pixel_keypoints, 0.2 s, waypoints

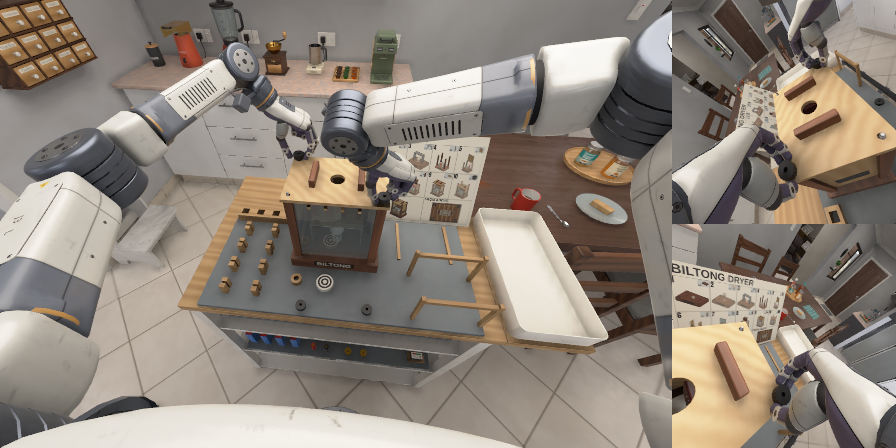R 105 -62 551, 0 65 76, 91 -32 27, 27, tips 15 26 124, 24 67 125, 6 68 125, -10 43 56, -22 41 51. L -98 -183 653, -1 65 76, -100 6 -6, 28, tips 14 -25 124, 24 -67 125, 6 -68 126, -10 -43 56, -22 -42 51. Base. Head 6 50. Camera 691, 0 -65 -76

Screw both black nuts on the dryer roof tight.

R556385496540466484553447510t500496500i500505500m500504500r500498506l500498505 L456325497452398486471389510t500503500i500495500m500497499r500502506l501502505 B500500500
